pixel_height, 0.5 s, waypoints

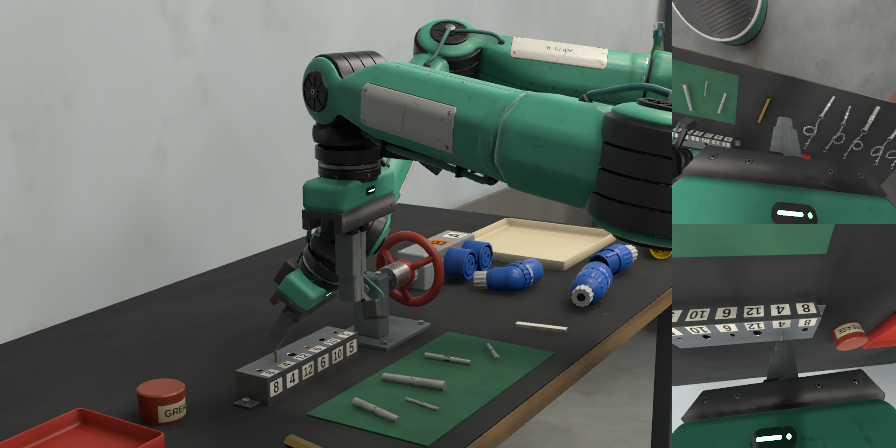R -91 487 1391, -53 82 24, -42 0 -91, 0. L 10 324 1082, 0 100 1, -51 1 -86, 0. Camera 559, 0 23 97, 100 2 0

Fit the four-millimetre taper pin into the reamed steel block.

R273338074500500499509 L348289233500500500500
